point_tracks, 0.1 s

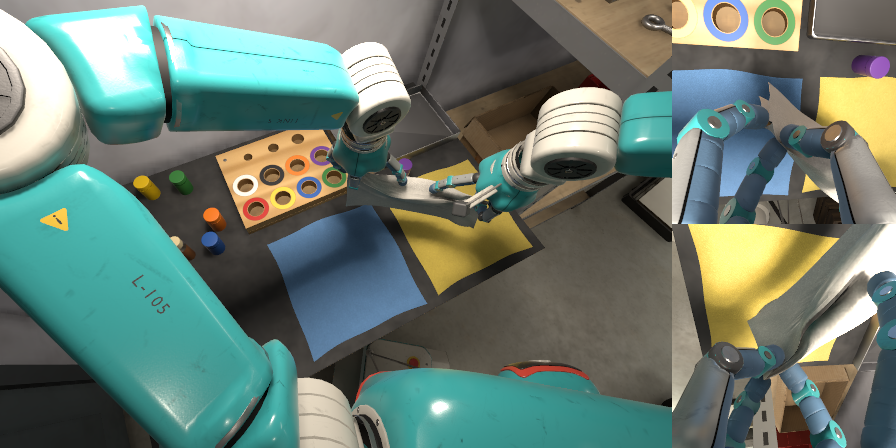R 236 -41 521, 1 21 98, 24 -95 20, 0, tips 0 -9 121, 75 0 122, 0 5 120, -23 0 123. L 38 -90 536, 2 22 98, 25 -95 21, 0, tips 0 6 120, 23 0 124, 0 -7 119, -76 0 122. Base. Camera 642, 4 -40 -91
0: (519.7, 171.0, 0.403)
1: (477.6, 203.7, 0.519)
2: (479.4, 192.3, 0.523)
3: (0.000, -0.009, 0.121)
4: (0.075, 0.000, 0.122)
5: (0.000, 0.005, 0.120)
6: (-0.023, 0.000, 0.123)
10: (362.4, 135.2, 0.419)
11: (359.0, 164.4, 0.538)
12: (356.3, 175.1, 0.534)
13: (0.000, 0.006, 0.120)
14: (0.023, 0.000, 0.124)
15: (0.000, -0.007, 0.119)
16: (-0.076, 0.000, 0.122)
base: (0.000, 0.000, 0.000)

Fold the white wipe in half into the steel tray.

0: (519.7, 171.2, 0.403)
1: (477.6, 203.9, 0.518)
2: (479.4, 192.6, 0.522)
3: (0.000, -0.002, 0.117)
4: (0.075, 0.000, 0.121)
5: (0.000, -0.004, 0.114)
10: (362.3, 135.4, 0.418)
11: (359.0, 164.5, 0.538)
12: (356.2, 175.3, 0.533)
13: (0.000, -0.002, 0.116)
15: (0.000, 0.004, 0.113)
16: (-0.075, 0.000, 0.121)
base: (0.008, -0.005, 0.122)
